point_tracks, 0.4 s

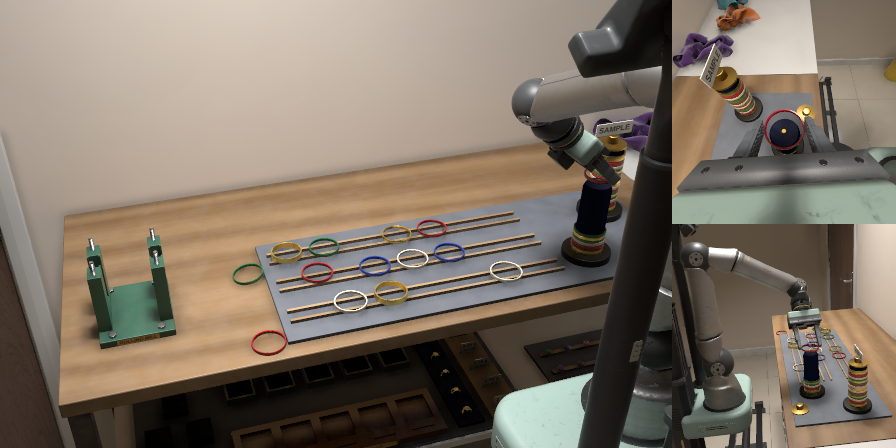R 475 -98 1378, 67 45 59, 36 49 -79, 58. Camera 856, -2 -85 -53
0: (566.4, 134.0, 1.308)
1: (586.1, 159.1, 1.409)
2: (613.7, 178.0, 1.348)

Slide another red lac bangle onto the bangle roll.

0: (564.0, 139.6, 1.314)
1: (584.6, 164.6, 1.414)
2: (610.5, 182.7, 1.356)
